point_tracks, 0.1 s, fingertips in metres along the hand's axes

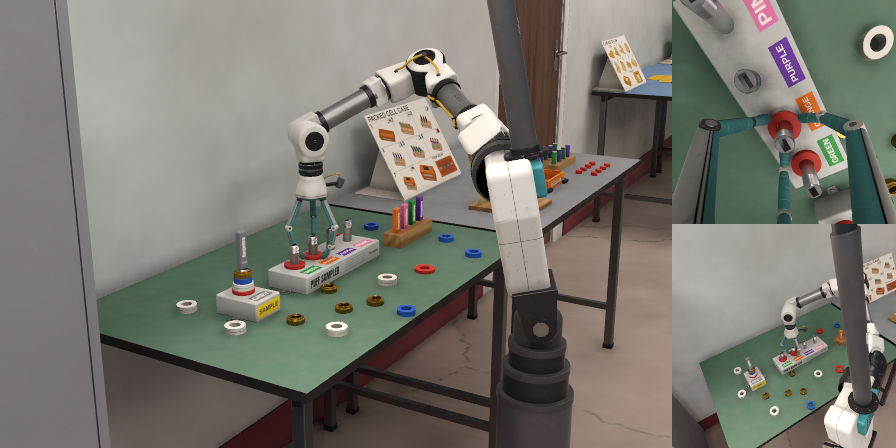R -58 72 2318, 2 96 29, -2 29 -96, 45, tips 0 -28 199, 26 15 199, -25 14 199. Base. Camera 795, -2 -96 -29
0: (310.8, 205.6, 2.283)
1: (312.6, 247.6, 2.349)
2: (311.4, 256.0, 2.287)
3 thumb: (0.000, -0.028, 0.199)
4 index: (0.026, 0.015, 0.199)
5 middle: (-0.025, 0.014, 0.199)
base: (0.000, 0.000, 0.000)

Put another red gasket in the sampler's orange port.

0: (310.7, 206.2, 2.284)
1: (312.3, 249.1, 2.343)
2: (311.4, 255.6, 2.294)
3 thumb: (0.000, -0.020, 0.197)
4 index: (0.014, 0.008, 0.196)
5 middle: (-0.013, 0.008, 0.196)
